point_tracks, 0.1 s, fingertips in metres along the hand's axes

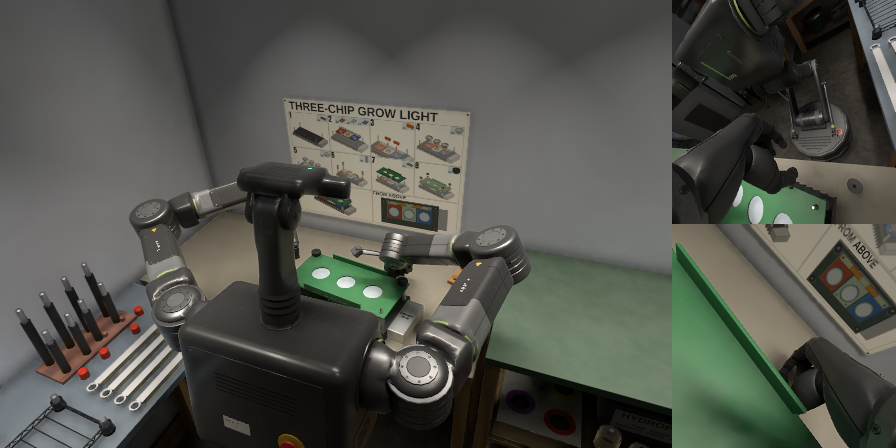R 167 170 1337, 7 84 54, 20 -54 82, 13, tips 15 26 124, 15 64 126, 6 43 69, -10 40 61, -21 40 55. L -143 113 1178, 7 84 54, -11 -53 84, 20, tips 15 -23 124, 15 -71 125, 6 -44 74, -10 -40 66, -21 -39 60. Base. Camera 896, -7 -84 -54
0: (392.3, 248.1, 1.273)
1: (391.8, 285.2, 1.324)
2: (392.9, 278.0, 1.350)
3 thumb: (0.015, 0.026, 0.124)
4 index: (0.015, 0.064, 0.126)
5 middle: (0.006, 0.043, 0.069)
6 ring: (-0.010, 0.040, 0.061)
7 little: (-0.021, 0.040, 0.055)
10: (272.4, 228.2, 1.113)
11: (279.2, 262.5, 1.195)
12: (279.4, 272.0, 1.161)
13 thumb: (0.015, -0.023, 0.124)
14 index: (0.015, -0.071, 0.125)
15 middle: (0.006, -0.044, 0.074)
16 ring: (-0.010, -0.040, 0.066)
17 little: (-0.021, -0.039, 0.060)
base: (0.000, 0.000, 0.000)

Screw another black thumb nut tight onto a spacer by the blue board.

0: (392.3, 248.1, 1.273)
1: (392.1, 283.8, 1.329)
2: (392.7, 279.3, 1.345)
3 thumb: (0.016, 0.038, 0.122)
4 index: (0.017, 0.052, 0.122)
5 middle: (0.006, 0.043, 0.067)
6 ring: (-0.010, 0.040, 0.059)
7 little: (-0.021, 0.040, 0.053)
10: (272.5, 228.2, 1.113)
11: (279.3, 262.5, 1.195)
12: (279.4, 272.1, 1.161)
13 thumb: (0.015, -0.022, 0.124)
14 index: (0.015, -0.072, 0.125)
16 ring: (-0.010, -0.040, 0.065)
